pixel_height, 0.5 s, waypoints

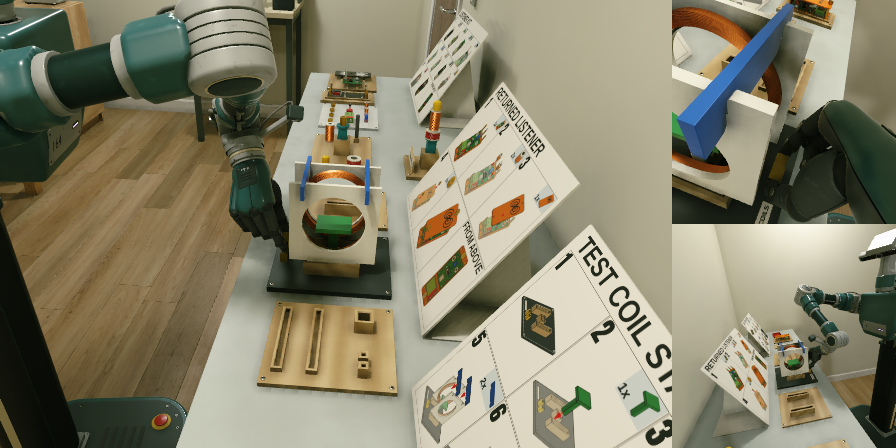R -67 476 724, 41 91 -3, -5 -1 -100, 12, tips 15 28 124, 15 66 125, 7 44 66, -10 41 58, -21 40 53. Base. Camera 526, 2 52 85, 100 -4 0

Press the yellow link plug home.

R283241040500500501488t503532486i507465484m500501497r499502498l500502498 B500500500
